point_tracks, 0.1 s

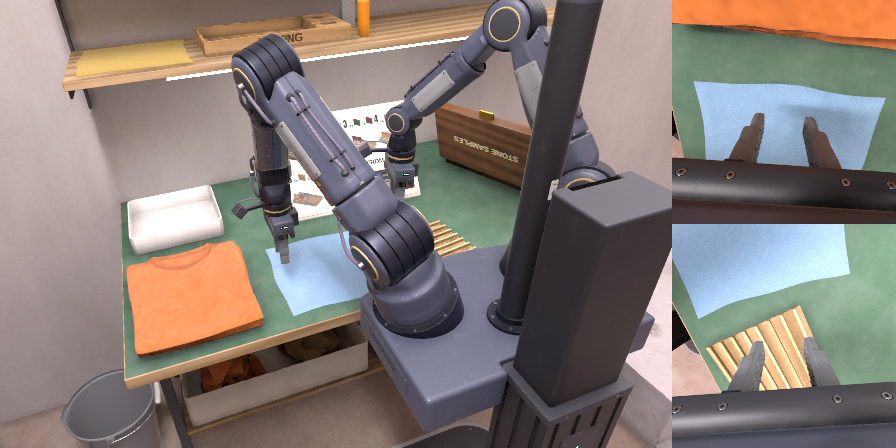R 151 -56 1261, -2 84 54, -16 -53 83, 40. L -130 70 1193, 4 84 55, -35 -50 79, 40. Base. Camera 1614, -4 -84 -55
0: (398.8, 158.1, 1.197)
1: (397.5, 207.1, 1.236)
2: (391.4, 195.3, 1.286)
10: (276.1, 209.4, 1.128)
11: (277.9, 245.1, 1.217)
12: (284.4, 258.8, 1.170)
base: (0.000, 0.000, 0.000)

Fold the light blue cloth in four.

0: (383.4, 172.1, 1.187)
1: (385.7, 220.7, 1.228)
2: (377.2, 208.6, 1.277)
10: (275.9, 209.6, 1.128)
11: (277.8, 245.2, 1.217)
12: (284.2, 258.9, 1.170)
